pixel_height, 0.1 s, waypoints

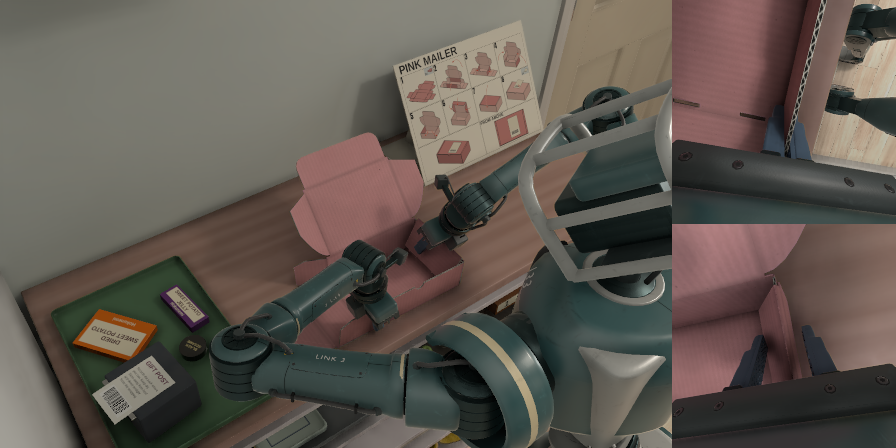R 195 974 999, -27 88 39, 84 1 55, 41. L 74 1001 807, 15 98 16, 53 6 -85, 3. Base. Camera 1021, 0 68 74, 100 0 0

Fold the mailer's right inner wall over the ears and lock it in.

R428244037501500499490 L375327005499501498498 B500500500
